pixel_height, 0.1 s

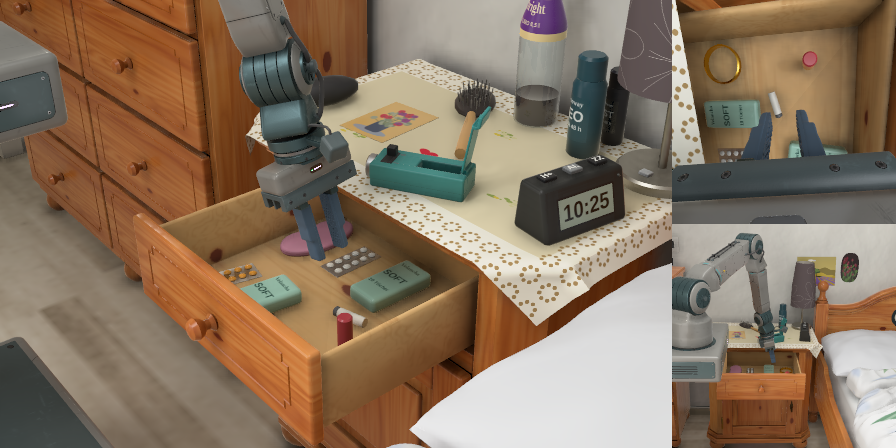R -25 601 984, 23 97 -12, -76 11 -64, 26. Camera 734, -1 50 86, 100 2 0

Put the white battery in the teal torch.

R336248113499478498500
